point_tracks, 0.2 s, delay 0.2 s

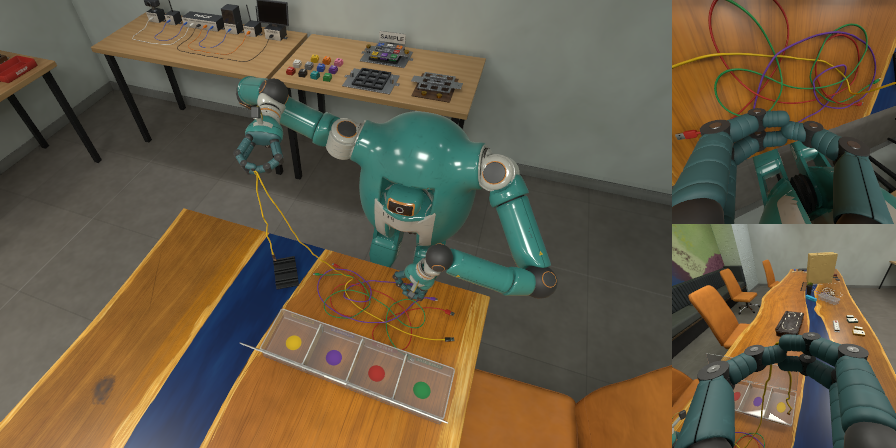R -186 -117 975, -13 91 -40, -99 -8 13, 0, tips 0 -6 129, 12 3 130, -12 1 129. L 214 206 1319, -26 50 83, -81 -58 10, 0, tips 0 6 129, 12 -3 130, -12 -3 130. Base. Camera 2017, -4 -66 -75
0: (264.1, 129.4, 1.024)
1: (258.3, 172.4, 0.974)
2: (249.9, 171.8, 0.976)
3: (0.000, -0.006, 0.129)
4: (0.012, 0.003, 0.130)
5: (-0.012, 0.001, 0.129)
10: (420.0, 273.8, 1.220)
11: (401.1, 287.3, 1.320)
12: (406.4, 291.1, 1.318)
13: (0.000, 0.006, 0.129)
14: (0.012, -0.003, 0.130)
15: (-0.012, -0.003, 0.130)
base: (0.000, 0.000, 0.000)

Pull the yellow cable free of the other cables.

0: (267.1, 123.7, 1.008)
1: (262.3, 164.7, 0.950)
2: (253.6, 164.3, 0.952)
3: (0.000, -0.002, 0.126)
4: (0.012, 0.000, 0.128)
5: (-0.012, -0.001, 0.128)
10: (420.0, 273.9, 1.220)
11: (401.1, 287.4, 1.320)
12: (406.4, 291.2, 1.318)
13: (0.000, 0.005, 0.128)
15: (-0.012, -0.003, 0.129)
